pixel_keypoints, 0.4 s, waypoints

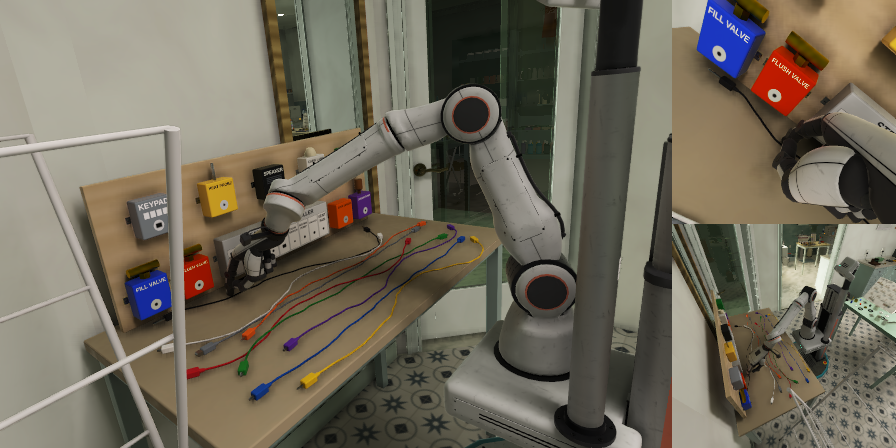R -198 183 1069, 10 95 30, -76 -12 64, 0, tips 47 111 134, 41 156 173, 7 57 91, -14 53 83, -31 53 78. Base. Camera 485, -10 -95 -30

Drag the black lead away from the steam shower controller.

R454556406464629408458625409t500500500i500500500m500500500r500500501l500500500 B500500500
